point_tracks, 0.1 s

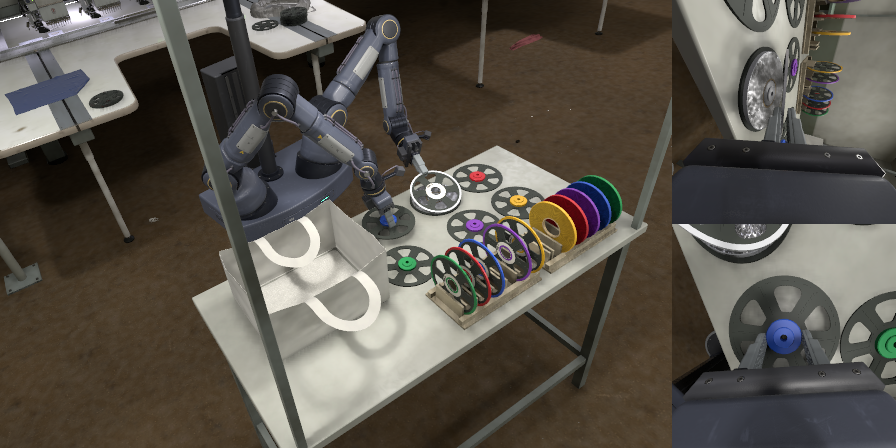R 156 -19 1625, 34 66 67, 38 56 -74, 51. L 289 -171 1743, 36 80 -48, 1 -53 -85, 8. Base. Camera 1051, -11 -76 -63
0: (374.7, 189.2, 1.545)
1: (380.8, 210.5, 1.651)
2: (391.2, 223.2, 1.599)
10: (407.0, 144.6, 1.801)
11: (423.3, 168.4, 1.731)
12: (422.0, 173.5, 1.755)
base: (0.000, 0.000, 0.000)

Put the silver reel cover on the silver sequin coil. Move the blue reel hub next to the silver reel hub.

0: (374.8, 193.2, 1.554)
1: (381.0, 214.3, 1.660)
2: (391.1, 226.6, 1.609)
10: (407.0, 144.7, 1.801)
11: (424.1, 165.4, 1.717)
12: (421.3, 176.7, 1.770)
